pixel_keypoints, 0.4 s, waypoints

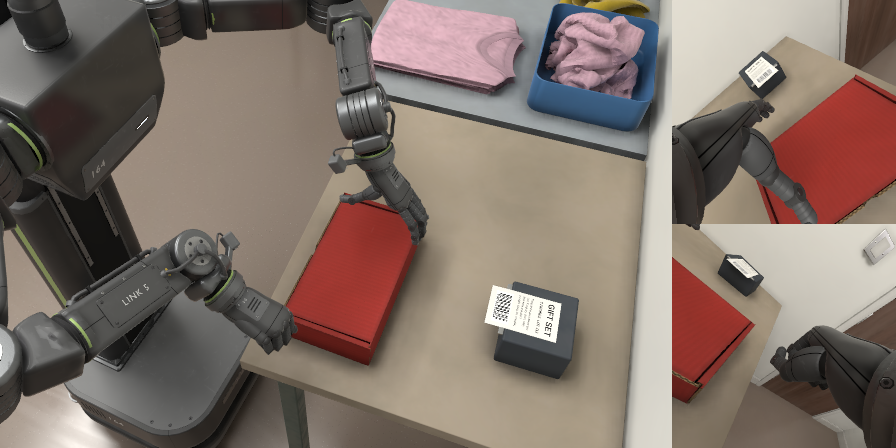R -82 177 961, 19 68 71, 88 20 -42, 0, tips 29 54 86, 18 35 53, 5 34 54, -9 32 49, -19 32 46. L 70 -1 1072, -27 64 72, -87 -49 10, 81, tips 12 31 89, 17 -110 90, 3 -111 91, -10 -111 87, -26 -105 70. Base. Camera 1760, 0 -62 -79

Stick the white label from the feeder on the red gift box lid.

R424603499t499501500i500500500m500500499r500500500l500500500 L565427499t500500500i500500500m500501500r500500501l500500500 B503443597
